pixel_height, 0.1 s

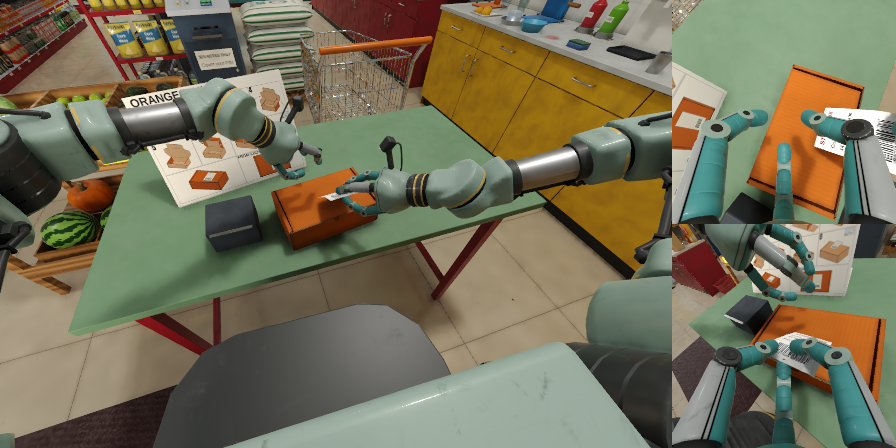R 23 380 405, -79 43 44, 61 66 45, 16, tips 0 -16 147, 14 8 146, -14 8 147. L -73 379 515, 45 77 46, 89 -32 -33, 45, tips 0 30 147, 26 -15 147, -27 -15 147. Base. Camera 548, 0 77 64, 100 0 0

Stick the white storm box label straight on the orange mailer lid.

R345191168t500500500i500500500m500500500 L305160168t500500500i501500500m500499500 B500500500
